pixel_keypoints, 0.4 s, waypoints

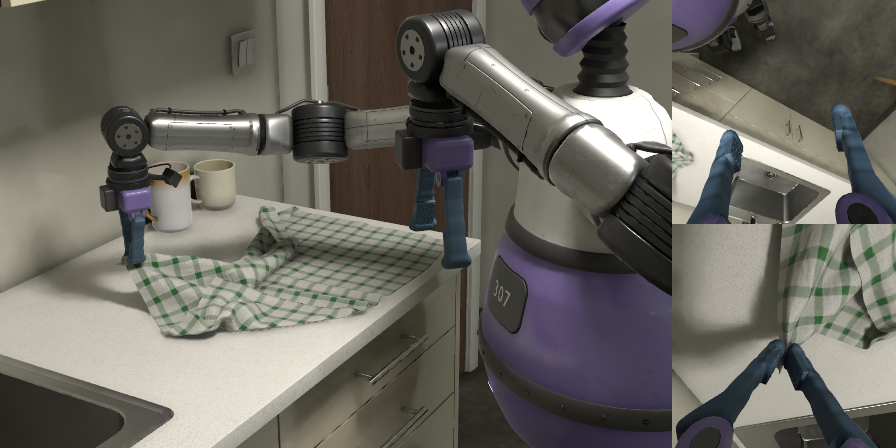R -330 49 1813, 1 94 35, 46 31 -83, 2. L 111 15 1196, 2 94 35, 23 33 -91, 100. Camera 763, -2 -94 -35

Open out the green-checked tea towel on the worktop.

R262484483243581479249588484 L602360500
